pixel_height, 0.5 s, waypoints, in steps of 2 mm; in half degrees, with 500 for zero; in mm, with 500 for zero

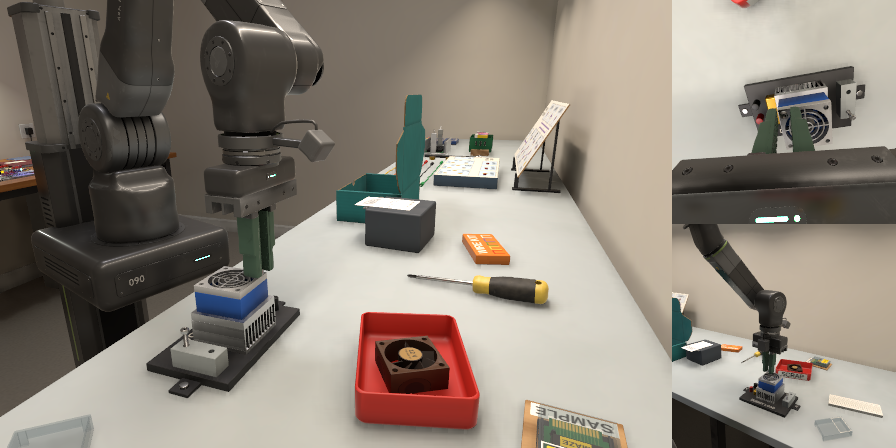R -94 193 482, -1 100 1, -43 0 -90, 14. Camera 1089, 0 29 96, 100 1 0

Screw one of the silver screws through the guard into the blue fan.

R258262448500385499500
